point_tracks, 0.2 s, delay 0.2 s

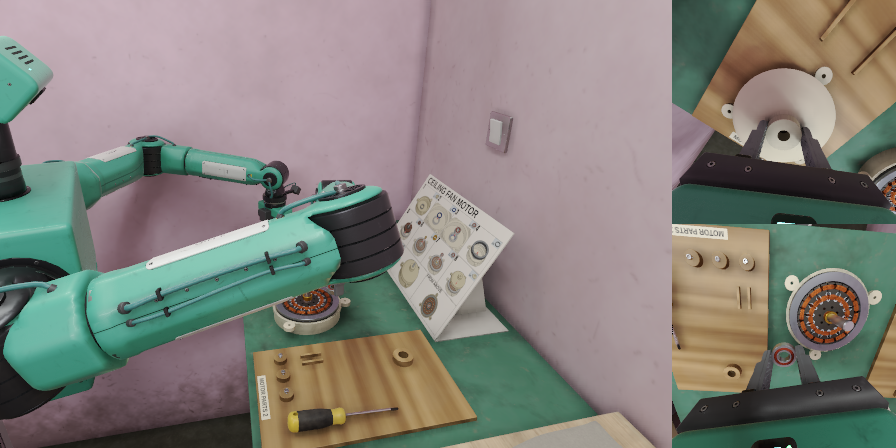R -4 136 965, -2 91 41, -46 -37 80, 33. L -182 53 1308, -4 92 40, 68 32 -66, 49. Base. Camera 651, 2 -91 -41
0: (334.6, 235.6, 0.916)
1: (338.9, 290.2, 0.944)
2: (327.9, 278.5, 0.987)
10: (273.9, 203.5, 1.260)
11: (281.4, 244.8, 1.286)
12: (268.1, 236.9, 1.331)
base: (0.000, 0.000, 0.000)

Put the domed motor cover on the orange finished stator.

0: (310.3, 211.2, 0.961)
1: (313.7, 263.0, 0.993)
2: (305.7, 254.4, 1.029)
10: (273.9, 204.0, 1.261)
11: (280.4, 244.5, 1.290)
12: (269.2, 237.9, 1.328)
